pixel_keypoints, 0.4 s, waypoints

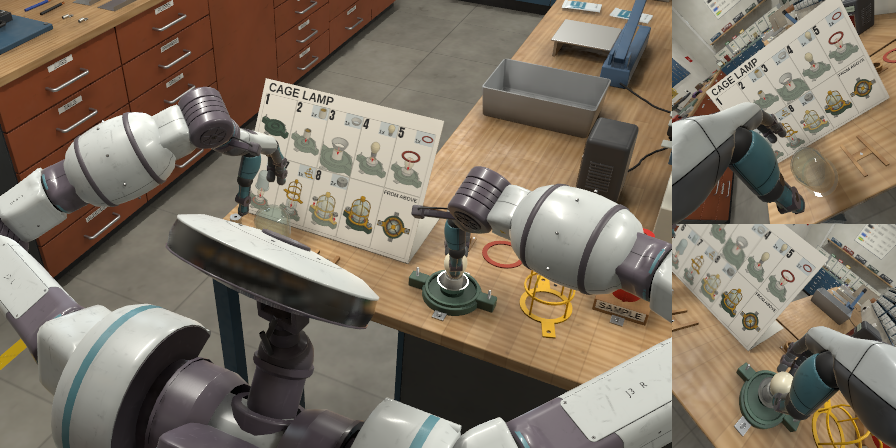R 228 67 1448, -1 80 60, 17 -59 79, 34, tips 22 32 153, 34 87 154, 8 87 154. L -154 -68 1548, 1 79 61, -46 54 -70, 103, tips 21 4 154, 34 -119 155, 9 -119 154. Base. Camera 1021, -1 -80 -60

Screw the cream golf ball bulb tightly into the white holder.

R624476502610557511626546493t501515496i499491498m500493498 L419373500407473500439426500t500500500i500500500m500500500 B500500500
